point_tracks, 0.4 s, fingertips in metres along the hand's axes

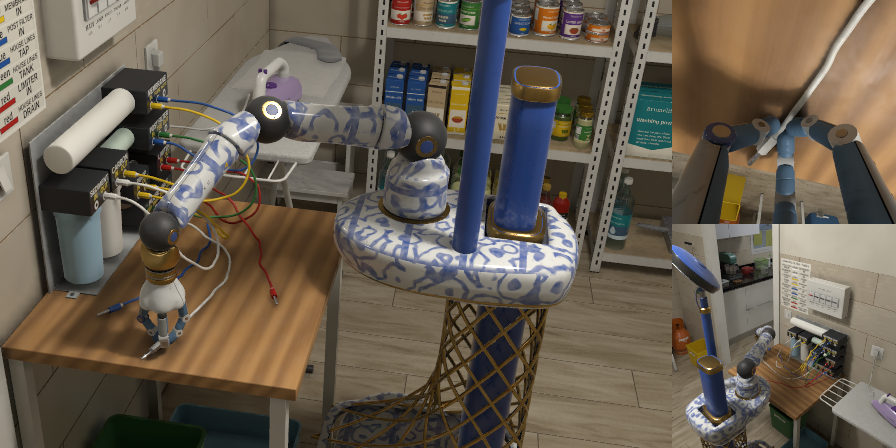R -342 232 1756, -6 87 49, 92 23 -31, 5, tips 0 -13 145, 9 6 144, -5 5 142. Base. Camera 1075, 4 -88 -48
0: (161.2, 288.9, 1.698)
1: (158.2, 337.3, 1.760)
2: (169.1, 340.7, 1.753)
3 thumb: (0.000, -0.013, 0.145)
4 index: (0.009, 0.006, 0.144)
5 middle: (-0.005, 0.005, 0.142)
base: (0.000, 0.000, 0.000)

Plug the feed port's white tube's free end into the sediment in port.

0: (161.5, 289.1, 1.696)
1: (159.4, 337.7, 1.759)
2: (168.5, 340.5, 1.752)
3 thumb: (0.000, 0.003, 0.135)
4 index: (-0.010, -0.005, 0.131)
5 middle: (0.010, -0.006, 0.131)
